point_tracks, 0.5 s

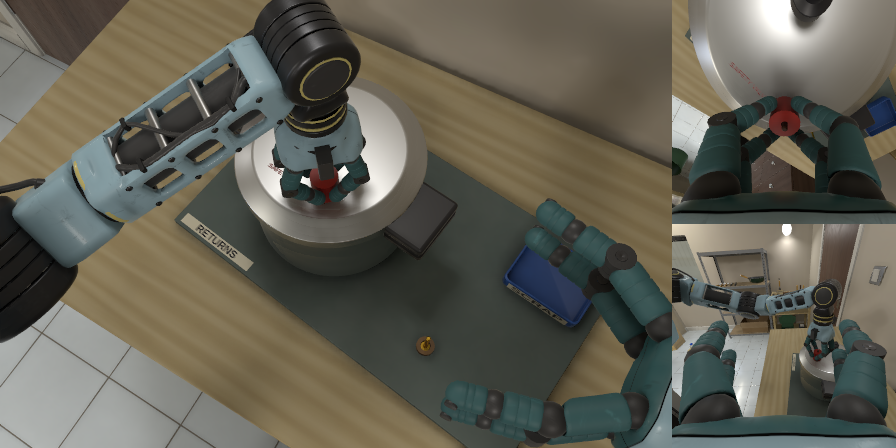R 110 56 375, -86 -42 30, 51 -78 36, 112, tips 19 -66 131, 19 66 131, -19 66 131, -19 -66 131. L -13 -49 671, 4 40 92, 98 -19 4, 13, tips 19 15 130, 19 -15 131, -19 -10 130, -19 10 131. Base. Camera 807, -5 -40 -92
0: (709.8, 410.7, 0.338)
1: (464.3, 405.5, 0.351)
2: (549.9, 229.6, 0.398)
3: (0.019, -0.066, 0.131)
4: (0.019, 0.066, 0.131)
5: (-0.019, 0.066, 0.131)
6: (-0.019, -0.066, 0.131)
10: (315.2, 119.5, 0.562)
11: (337.5, 176.4, 0.672)
12: (308.7, 182.0, 0.671)
13: (0.019, 0.015, 0.130)
14: (0.019, -0.015, 0.131)
15: (-0.019, -0.010, 0.130)
16: (-0.019, 0.010, 0.131)
base: (0.000, 0.000, 0.000)

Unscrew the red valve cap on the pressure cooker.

0: (709.7, 410.5, 0.338)
1: (464.2, 405.3, 0.351)
2: (549.8, 229.4, 0.398)
10: (315.0, 119.3, 0.562)
11: (335.3, 176.7, 0.672)
12: (310.6, 181.5, 0.671)
13: (0.019, 0.013, 0.131)
14: (0.019, -0.012, 0.132)
15: (-0.019, -0.010, 0.131)
